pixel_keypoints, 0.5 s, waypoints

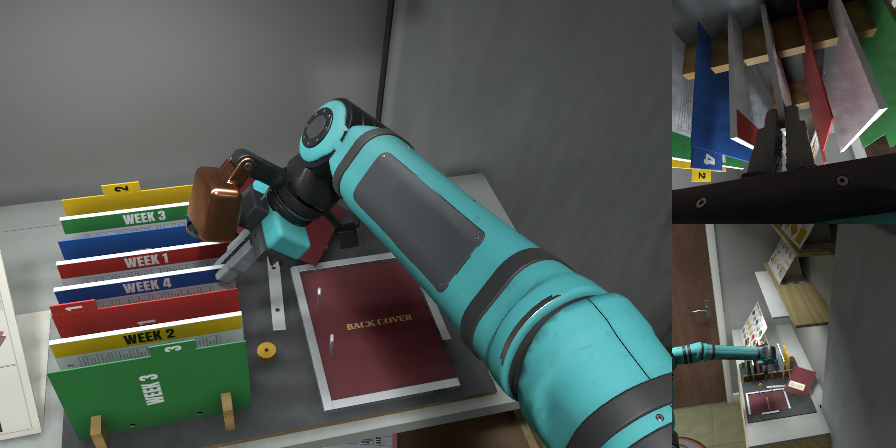R -135 55 814, -66 63 42, 23 70 -68, 6. Base. Camera 1572, 5 -70 -71

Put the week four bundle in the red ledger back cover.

R471448485408534484410552488 B500500500
